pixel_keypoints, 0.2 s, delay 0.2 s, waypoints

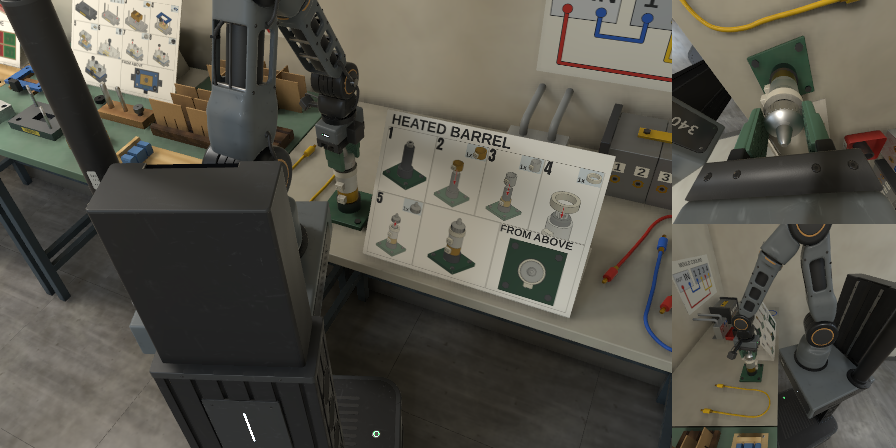R 16 -141 1311, 10 72 69, 58 -60 54, 43. Base. Camera 1769, -10 -72 -69

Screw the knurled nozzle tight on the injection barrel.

R501327501497406507516392495 B501500500
